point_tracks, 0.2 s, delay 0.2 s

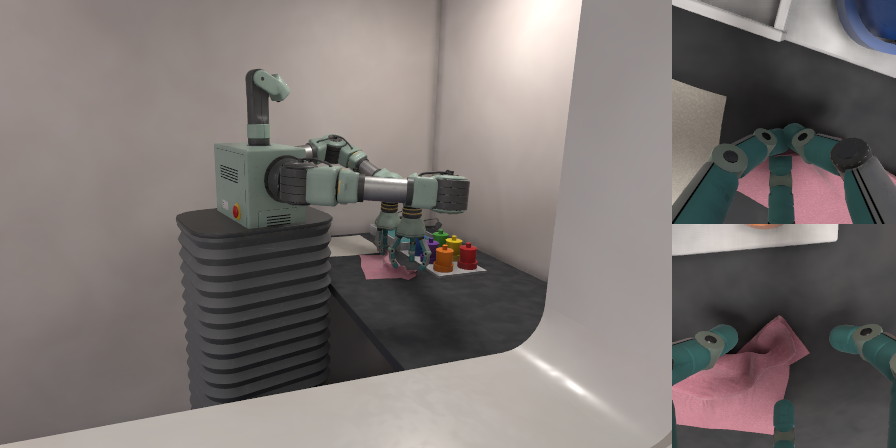R 232 122 1465, 0 97 24, -28 23 -93, 76, tips 0 -46 146, 39 23 146, -40 23 146. L 180 95 1666, -3 94 33, 91 16 -38, 0, tips 0 7 148, 0 -2 147, -8 -8 148. Base. Camera 1396, 1 -97 -24
0: (410.5, 224.8, 1.435)
1: (410.8, 257.2, 1.509)
2: (406.8, 266.7, 1.420)
3: (0.000, -0.046, 0.146)
4: (0.039, 0.023, 0.146)
5: (-0.040, 0.023, 0.146)
10: (387.6, 217.6, 1.627)
11: (387.9, 250.0, 1.663)
12: (382.6, 249.0, 1.670)
13: (0.000, 0.007, 0.148)
14: (0.000, -0.002, 0.147)
15: (-0.008, -0.008, 0.148)
base: (0.000, 0.000, 0.000)

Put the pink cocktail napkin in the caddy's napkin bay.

0: (408.5, 218.3, 1.432)
1: (408.0, 251.2, 1.505)
2: (405.6, 260.3, 1.414)
3: (0.000, -0.047, 0.146)
4: (0.040, 0.023, 0.146)
10: (387.6, 217.6, 1.627)
11: (392.2, 250.8, 1.656)
12: (378.4, 248.1, 1.676)
13: (0.000, -0.018, 0.132)
14: (-0.026, 0.015, 0.122)
15: (0.020, 0.012, 0.124)
